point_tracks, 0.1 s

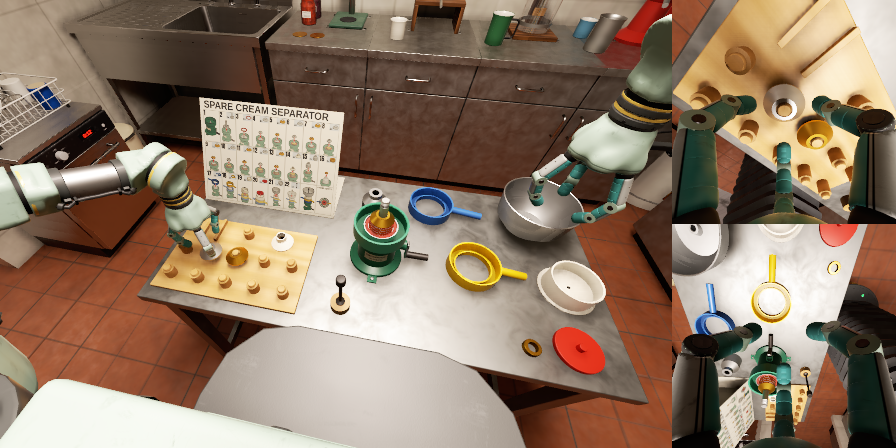R 383 -40 479, 0 64 77, -61 61 -51, 54, tips 0 -35 147, 30 17 147, -30 17 146. L -335 44 719, 0 64 77, 38 -71 59, 66, tips 0 41 146, 35 -20 147, -36 -21 147. Base. Head 11 50. Camera 1413, 0 -64 -77
0: (614.7, 138.4, 0.386)
1: (564.8, 187.8, 0.497)
2: (556.0, 212.6, 0.460)
3: (0.000, -0.035, 0.147)
4: (0.030, 0.017, 0.147)
5: (-0.030, 0.017, 0.146)
10: (184.4, 208.4, 0.627)
11: (214.4, 228.0, 0.745)
12: (192.2, 253.3, 0.694)
13: (0.000, 0.041, 0.146)
14: (0.035, -0.020, 0.147)
15: (-0.036, -0.021, 0.147)
base: (0.000, 0.000, 0.000)
head: (0.187, 0.874)

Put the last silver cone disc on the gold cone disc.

0: (614.8, 138.4, 0.386)
1: (564.9, 187.8, 0.497)
2: (556.0, 212.6, 0.460)
10: (185.9, 210.4, 0.632)
11: (215.6, 229.4, 0.750)
12: (193.5, 254.8, 0.699)
13: (0.000, 0.041, 0.147)
14: (0.036, -0.020, 0.147)
